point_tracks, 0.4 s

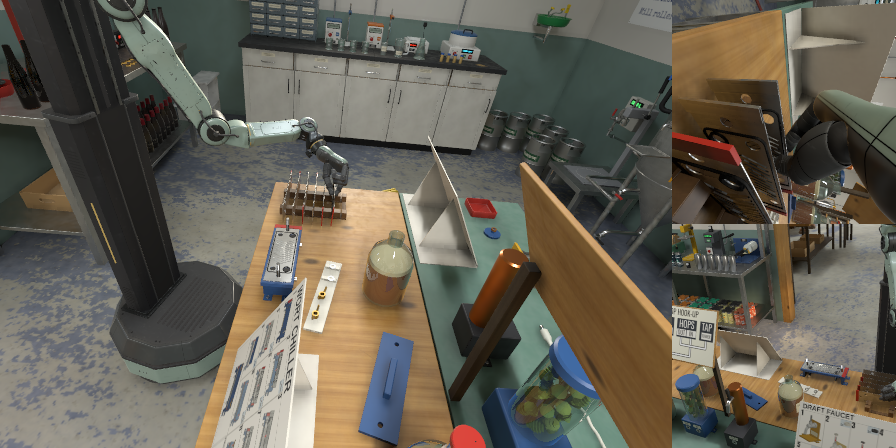R -7 -122 1284, -8 97 -22, 100 9 4, 0, tips 19 49 148, 22 64 150, 8 53 86, -13 49 76. Base. Camera 757, 9 -79 -61
0: (335.5, 160.2, 1.311)
1: (330.4, 190.0, 1.284)
2: (335.8, 190.5, 1.285)
3: (0.019, 0.049, 0.148)
4: (0.022, 0.064, 0.150)
5: (0.008, 0.053, 0.086)
6: (-0.013, 0.049, 0.076)
base: (0.000, 0.000, 0.000)

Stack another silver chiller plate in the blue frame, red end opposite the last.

0: (335.5, 159.5, 1.309)
1: (330.4, 189.4, 1.282)
2: (335.8, 189.9, 1.283)
3: (0.023, 0.080, 0.134)
4: (0.028, 0.034, 0.135)
5: (0.008, 0.053, 0.080)
6: (-0.013, 0.050, 0.071)
